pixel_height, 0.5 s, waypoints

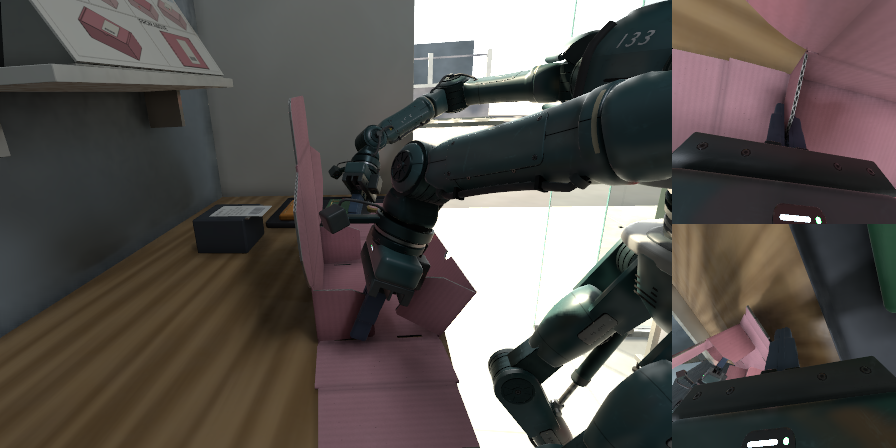R 23 269 811, -26 77 -59, 32 64 70, 0. L 17 281 422, -37 93 0, -2 -1 100, 2. Base. Camera 303, -2 32 95, 100 5 0

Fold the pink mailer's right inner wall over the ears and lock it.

R351221033500500500501 L348316040499501446498
